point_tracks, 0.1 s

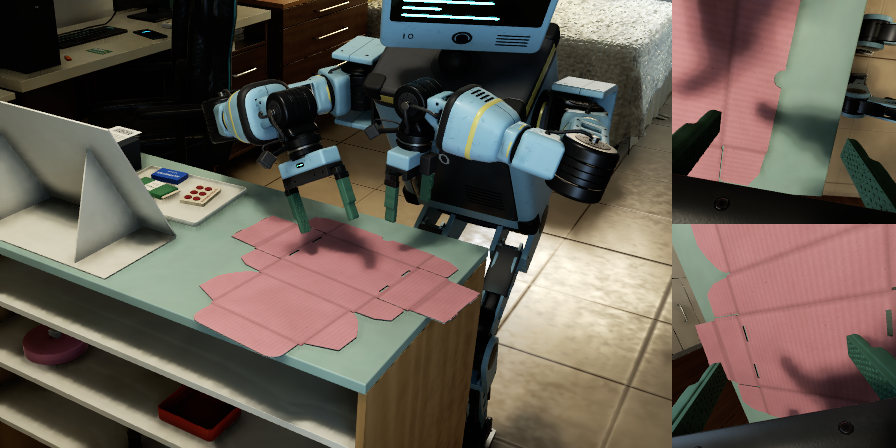R -15 -8 1446, 31 95 4, -71 20 67, 110. L 138 -37 1538, -5 89 46, 61 -34 72, 110. Base. Camera 726, 3 -90 -44
0: (305.8, 154.6, 1.441)
1: (352.9, 211.1, 1.402)
2: (301.5, 225.8, 1.490)
10: (413.3, 144.9, 1.483)
11: (425.6, 192.8, 1.585)
12: (388.4, 215.0, 1.492)
base: (0.000, 0.000, 0.000)

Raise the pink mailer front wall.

0: (305.8, 154.4, 1.441)
1: (352.9, 210.9, 1.402)
2: (301.6, 225.7, 1.489)
10: (412.3, 144.6, 1.487)
11: (427.2, 191.4, 1.589)
12: (390.9, 215.7, 1.497)
